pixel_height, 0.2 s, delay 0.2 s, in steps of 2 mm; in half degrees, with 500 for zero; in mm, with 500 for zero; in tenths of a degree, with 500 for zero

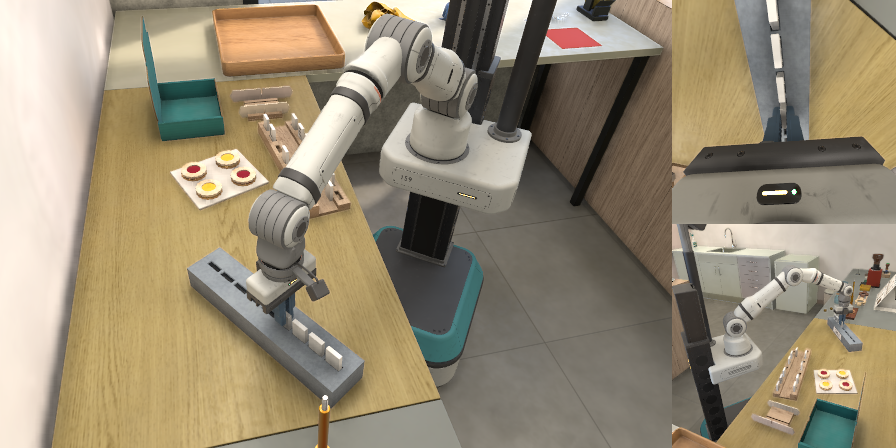R -58 735 560, 0 100 1, -68 1 -74, 7. Base. Camera 1612, 3 68 73, 100 -4 0

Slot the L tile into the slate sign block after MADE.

R283313439500500500516 B500500500
